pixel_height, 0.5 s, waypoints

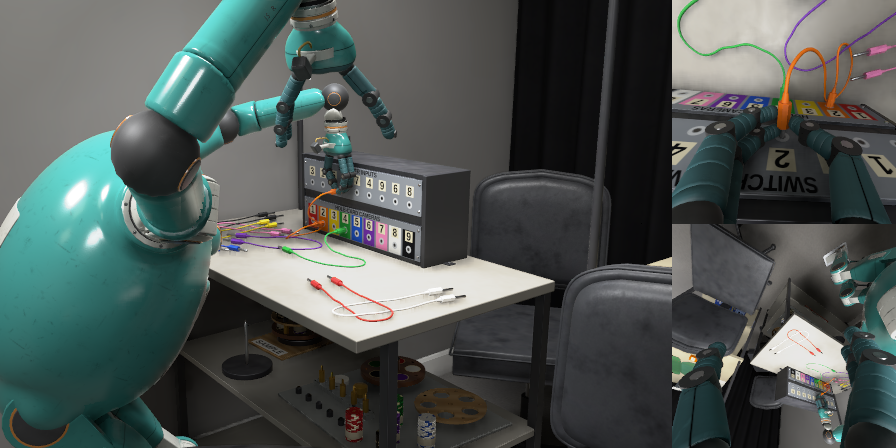R -3 98 960, 16 94 31, -96 7 27, 126, tips 0 -75 146, 12 74 147, -12 74 147. L 5 336 1836, 4 100 4, -64 -1 77, 9, tips 0 13 145, 12 -14 146, -12 -10 146. Base. Camera 490, 0 23 97, 100 0 0

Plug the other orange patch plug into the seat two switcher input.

R333130392 L337187154500500500517t500508500i500493500m500487500 B500500500
